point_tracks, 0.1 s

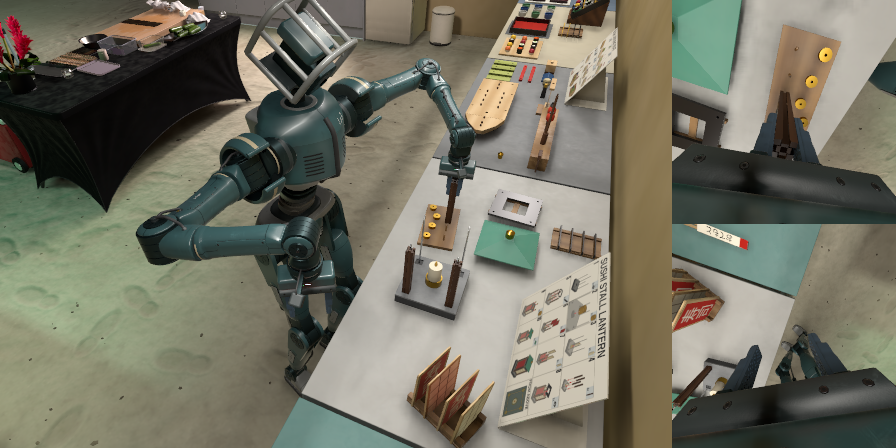R -55 180 951, 4 74 67, -99 10 -5, 66. L 398 -111 1515, 4 75 67, -95 -18 26, 22. Base. Camera 1086, -4 -75 -66
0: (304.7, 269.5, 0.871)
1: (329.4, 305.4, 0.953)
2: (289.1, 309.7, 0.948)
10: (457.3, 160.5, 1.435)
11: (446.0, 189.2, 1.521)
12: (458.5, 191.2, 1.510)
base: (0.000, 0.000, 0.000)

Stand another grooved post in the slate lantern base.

10: (457.8, 157.6, 1.428)
11: (449.7, 187.1, 1.511)
12: (455.7, 188.1, 1.505)
